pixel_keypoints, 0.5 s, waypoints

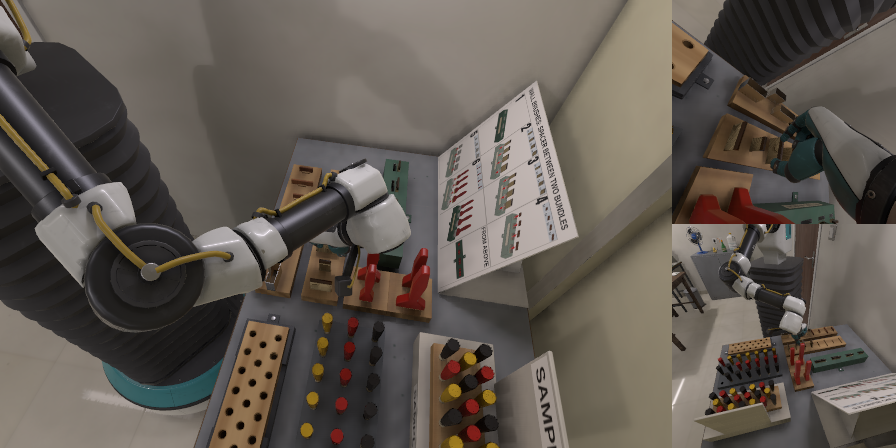R -13 48 744, 11 36 93, -90 -35 24, 18, tips 15 24 125, 15 70 125, 6 43 75, -10 40 66, -22 39 60. Base. Camera 704, 3 -58 -81

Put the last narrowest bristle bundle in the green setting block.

R484521507498551511476546503t500499500i500500500m500500500r500500500l501500500 B500500500
